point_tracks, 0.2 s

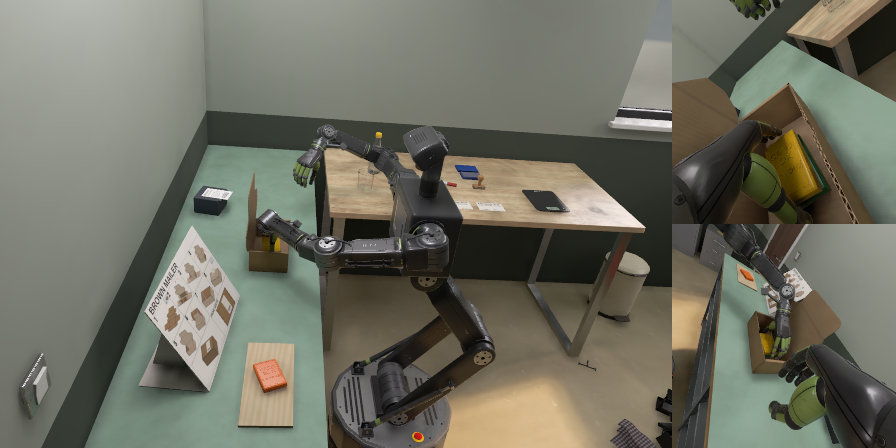R -117 -168 2125, -19 91 36, -49 23 -84, 36, tips 15 21 124, 21 72 125, 4 72 125, -13 73 121, -28 75 110. L -251 83 1995, -11 80 59, 12 60 -79, 96, tips 15 19 119, 21 -111 122, 3 -113 121, -13 -114 118, -28 -111 97. Base. Camera 1130, 9 -86 -50
0: (311.5, 153.8, 2.081)
1: (310.2, 180.8, 2.148)
2: (302.8, 183.1, 2.101)
3: (0.015, 0.021, 0.124)
4: (0.021, 0.072, 0.125)
5: (0.004, 0.072, 0.125)
6: (-0.013, 0.073, 0.121)
7: (-0.028, 0.075, 0.110)
10: (270.9, 219.4, 1.925)
11: (270.1, 254.3, 1.949)
12: (269.5, 235.2, 2.041)
13: (0.015, 0.019, 0.119)
14: (0.021, -0.111, 0.122)
15: (0.003, -0.113, 0.121)
16: (-0.013, -0.114, 0.118)
17: (-0.028, -0.111, 0.097)
base: (0.000, 0.000, 0.000)

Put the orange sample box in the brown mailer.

3: (0.016, 0.021, 0.124)
6: (-0.013, 0.072, 0.121)
10: (270.9, 217.9, 1.921)
11: (270.0, 252.8, 1.946)
12: (269.4, 233.8, 2.038)
13: (0.015, 0.020, 0.119)
14: (0.022, -0.115, 0.120)
17: (-0.029, -0.111, 0.097)
